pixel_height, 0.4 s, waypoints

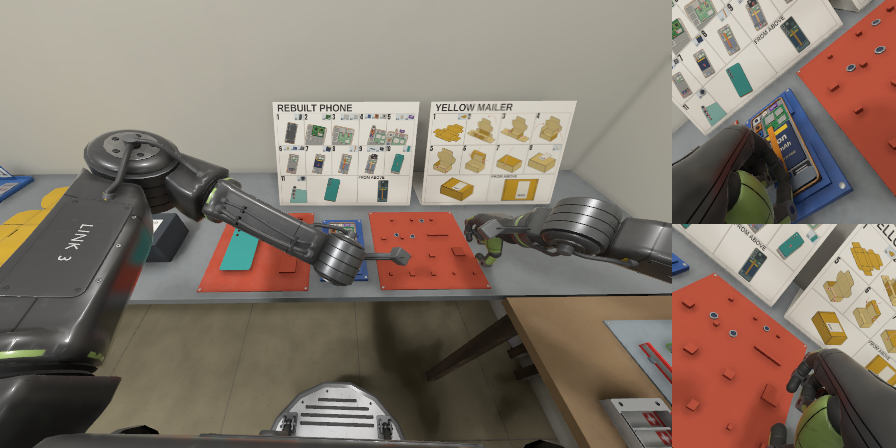R 319 423 316, 0 100 0, -1 0 100, 22, tips 17 21 106, 17 73 107, 6 44 74, -10 40 66, -21 39 59. L 17 470 303, 0 100 3, 3 3 -100, 0, tips 17 -39 106, 19 -52 108, 7 -43 74, -10 -40 66, -21 -39 59. Base. Camera 485, 0 73 69, 100 0 0

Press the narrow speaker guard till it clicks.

R472249063500500500501t500500500i500500500m500500500r500500499l500500500 L342268003500500500500t500498499i501504498m500500497r500500497l500500498 B500500500
